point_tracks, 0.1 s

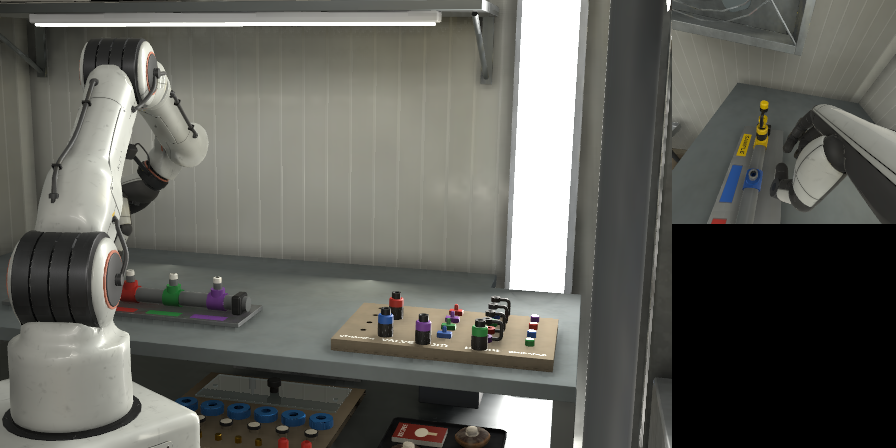R -477 72 1721, -21 97 -15, -85 -10 51, 10, tips 24 44 155, 25 89 157, 9 62 106, -14 57 94, -30 56 84. Base. Camera 472, 1 -98 -19
0: (105.8, 200.9, 1.739)
1: (95.9, 261.0, 1.713)
2: (84.9, 259.0, 1.728)
3: (0.024, 0.044, 0.155)
4: (0.025, 0.089, 0.157)
5: (0.009, 0.062, 0.106)
6: (-0.014, 0.057, 0.094)
7: (-0.030, 0.056, 0.084)
base: (0.000, 0.000, 0.000)

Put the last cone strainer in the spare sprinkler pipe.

0: (104.3, 203.3, 1.753)
1: (96.9, 262.8, 1.723)
2: (84.5, 261.3, 1.735)
3: (0.024, 0.045, 0.155)
6: (-0.014, 0.057, 0.093)
